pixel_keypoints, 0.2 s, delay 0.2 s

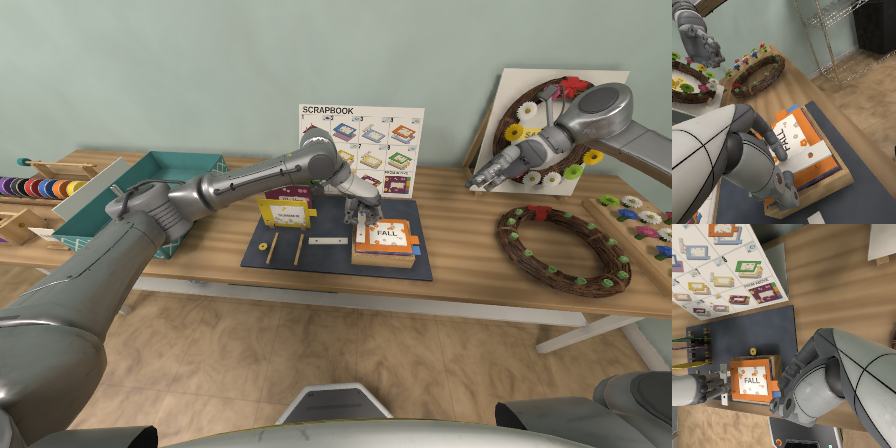R 327 -100 536, -83 55 -2, 6 12 99, 5, tips 16 35 135, 17 66 135, 7 47 80, -11 43 71. L 69 0 618, 1 72 69, -100 -3 4, 6, tips 17 -35 122, 19 -66 124, 7 -49 68, -12 -47 60. Base. Head -3 48. Camera 569, 0 -67 -75

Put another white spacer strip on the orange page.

R677394500640432493632439507t500500500i500500501m500500500r500500500 L528449513521502511528502512t501492497i500508497m500500500r500500500 B500500500
